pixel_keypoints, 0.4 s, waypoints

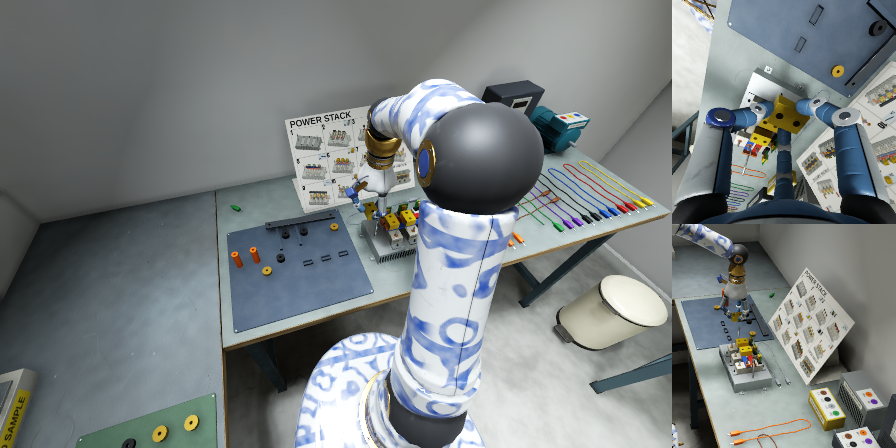R 94 -38 720, -1 65 76, -28 -73 63, 30, tips 0 -21 146, 21 12 146, -20 12 146. Base. Camera 690, 0 -65 -76

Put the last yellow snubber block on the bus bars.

R604392535594455538588442524t500507497i487495494m513495494 B500500500
